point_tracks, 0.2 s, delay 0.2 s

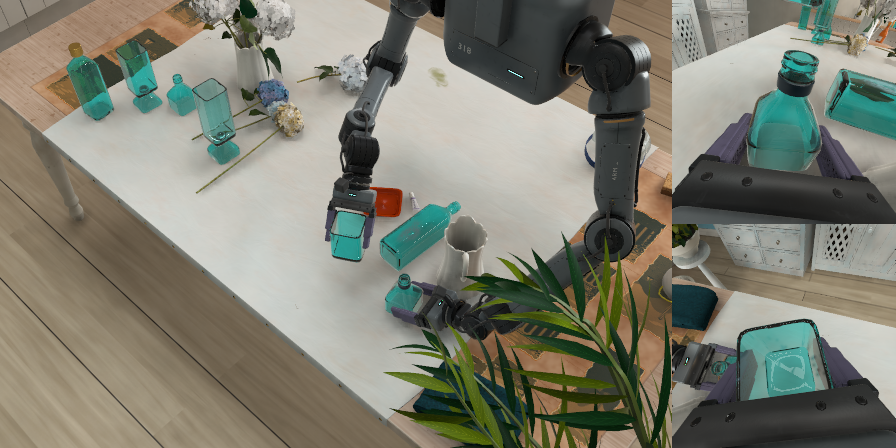R 27 36 1823, -15 98 14, -96 -18 21, 79. L 174 185 1909, -75 -17 64, 58 -64 50, 80. Camera 1621, -5 -64 -77
0: (354.6, 187.9, 1.806)
1: (367.1, 242.4, 1.812)
2: (326.2, 234.5, 1.833)
10: (447.0, 310.5, 1.832)
11: (416.7, 284.6, 1.934)
12: (394.8, 312.8, 1.884)

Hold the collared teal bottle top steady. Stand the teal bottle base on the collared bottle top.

0: (387.7, 200.1, 1.775)
1: (405.0, 253.2, 1.784)
2: (366.2, 251.2, 1.794)
10: (446.9, 310.5, 1.831)
11: (415.4, 286.1, 1.931)
12: (396.0, 311.2, 1.886)
